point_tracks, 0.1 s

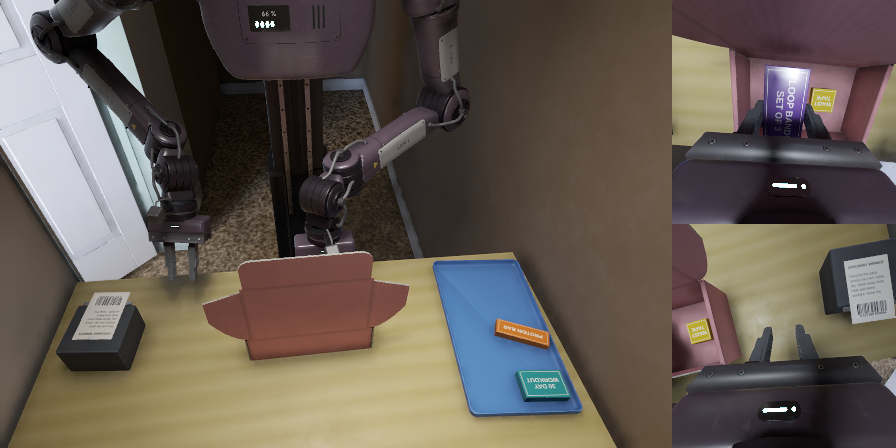R -315 103 892, -3 97 24, -100 -4 3, 33. L -20 129 884, 2 85 52, -99 8 -9, 54. Base. Camera 824, 1 -72 -69
0: (178.8, 216.1, 0.863)
1: (194.7, 273.4, 0.891)
2: (169.5, 272.3, 0.893)
10: (323.3, 237.1, 0.821)
11: (307.2, 288.0, 0.880)
12: (343.5, 284.6, 0.887)
base: (0.000, 0.000, 0.000)

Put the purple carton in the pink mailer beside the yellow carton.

0: (178.7, 216.1, 0.863)
1: (194.6, 273.4, 0.891)
2: (169.4, 272.3, 0.893)
10: (323.1, 240.7, 0.827)
11: (307.5, 290.9, 0.887)
12: (342.9, 287.6, 0.893)
